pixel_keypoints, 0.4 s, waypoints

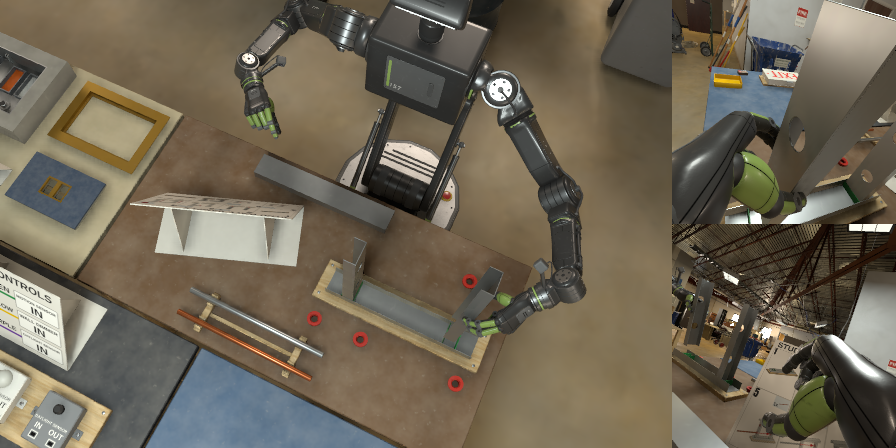R -168 -259 1727, 40 87 28, -2 31 -95, 35, tips 15 12 125, 15 81 126, 6 44 74, -10 40 66, -22 39 59. L 331 204 1473, -74 -4 67, 44 -78 44, 58, tips 14 -9 125, 23 -82 125, 6 -83 126, -10 -43 56, -22 -41 51. Base. Camera 1710, 0 -37 -93

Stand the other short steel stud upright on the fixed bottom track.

R420306500440362497439366502t500499500i500500500m500500500r500499499l500500500 L683640500640612498631646502t504477497i499511499m499511498r500500500l500500500 B502500500
